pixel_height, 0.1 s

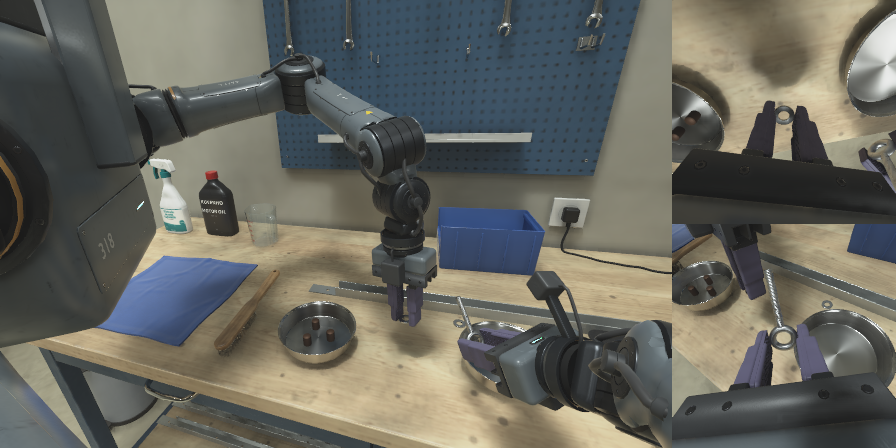R 189 344 354, -28 51 81, 92 -10 38, 31. L 104 361 449, 6 99 -9, 78 -10 -62, 23. Base. Camera 452, -2 38 92, 100 5 0

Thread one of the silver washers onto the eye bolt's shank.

R478343108500500500471 L413295132487502491478 B500500500
